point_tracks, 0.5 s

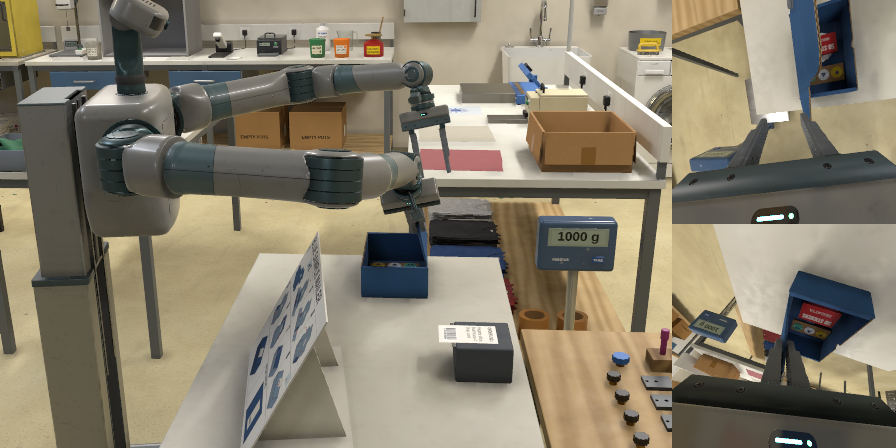R 197 4 1962, 22 47 85, -97 19 15, 9. L 262 -141 2172, 19 98 7, -97 18 15, 60. Base. Camera 1617, -2 -95 -33
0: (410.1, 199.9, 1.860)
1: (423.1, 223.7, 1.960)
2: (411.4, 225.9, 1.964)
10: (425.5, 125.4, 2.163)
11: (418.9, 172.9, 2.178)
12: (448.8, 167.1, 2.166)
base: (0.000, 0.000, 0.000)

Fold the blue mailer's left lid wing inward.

0: (410.0, 200.2, 1.860)
1: (421.5, 224.3, 1.961)
2: (413.3, 225.9, 1.964)
10: (422.2, 143.8, 2.162)
11: (416.0, 191.0, 2.182)
12: (445.8, 185.2, 2.170)
